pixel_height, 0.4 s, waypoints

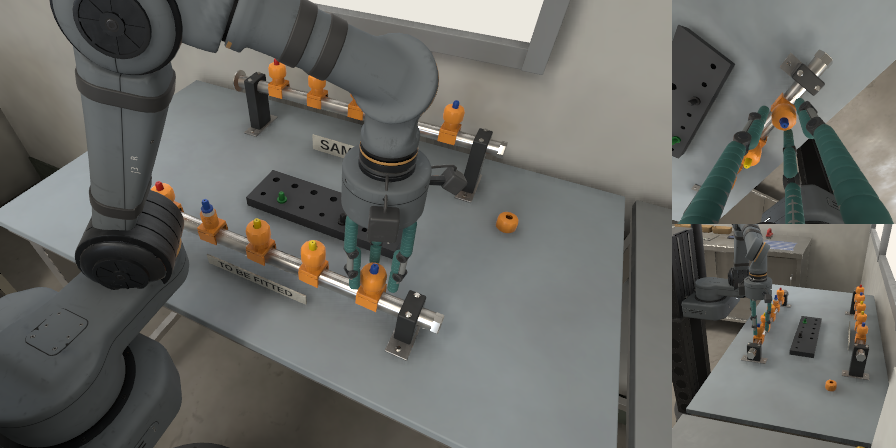R 58 491 385, 0 100 1, 82 0 -58, 48. Base. Camera 600, 0 71 70, 100 -1 0

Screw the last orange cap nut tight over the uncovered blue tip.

R382241154500500500500 B500500500
